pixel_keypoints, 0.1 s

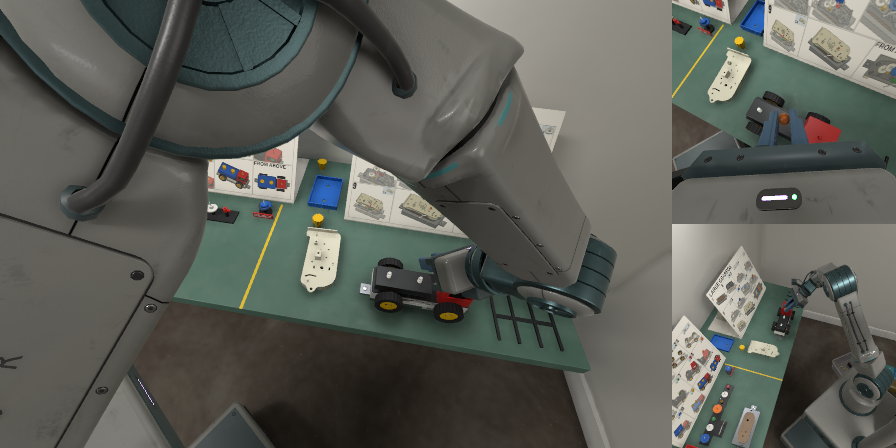R 163 63 509, -26 7 96, 93 -24 27, 15. Camera 550, 5 -66 -75

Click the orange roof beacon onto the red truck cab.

R670566504609560508619556500
